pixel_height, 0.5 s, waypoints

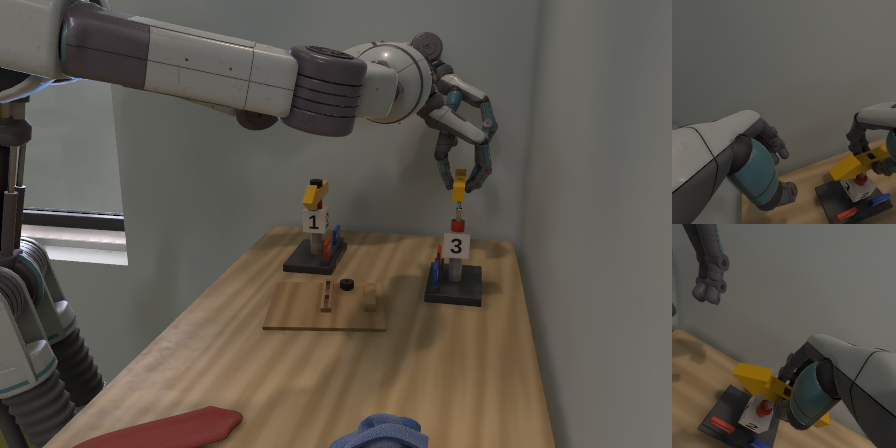R 271 305 1330, -1 100 0, 98 1 -22, 19, tips 21 37 152, 34 77 154, 8 77 154. L 317 241 1514, -8 93 -36, -98 0 21, 41, tips 21 -28 153, 30 -88 154, 6 -89 154. Base. Camera 549, 0 29 96, 100 0 0

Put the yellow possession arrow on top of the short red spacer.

R459185237500500499486t502514496i499493498m500493497 L466138309501499500501t500500500 B500500500
